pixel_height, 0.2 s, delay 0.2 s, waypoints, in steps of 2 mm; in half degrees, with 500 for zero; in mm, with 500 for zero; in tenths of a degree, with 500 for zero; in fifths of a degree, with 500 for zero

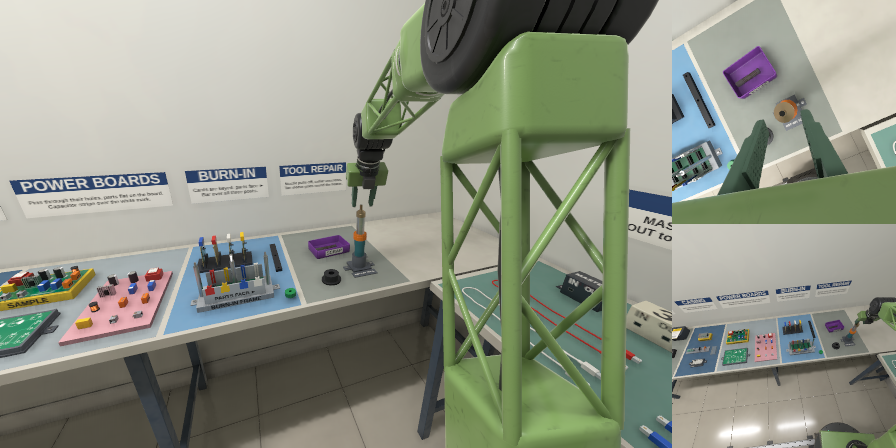R 82 255 800, -4 92 38, 99 -1 12, 43. Base. Head -10 22. Camera 1248, 0 37 93, 100 0 0

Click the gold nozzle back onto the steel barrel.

R366200512500500500540 B500500500 E499500
